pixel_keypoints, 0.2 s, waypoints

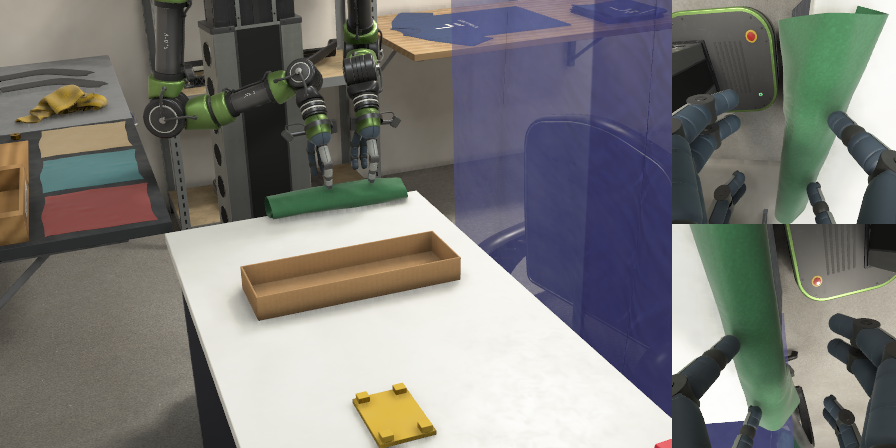R -30 -116 2067, 11 90 43, -27 -39 88, 74, tips 0 -46 146, 12 45 147, -12 45 147. L 71 -132 2091, -2 92 40, 27 39 -88, 74, tips 0 46 146, 12 -45 147, -12 -45 147. Base. Camera 1604, -5 -91 -42

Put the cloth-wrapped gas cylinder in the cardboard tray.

R483350490494432489483411492t500500500i500500500m500500500 L532341490536423490525404491t500500500i500501501m500500500 B500500500
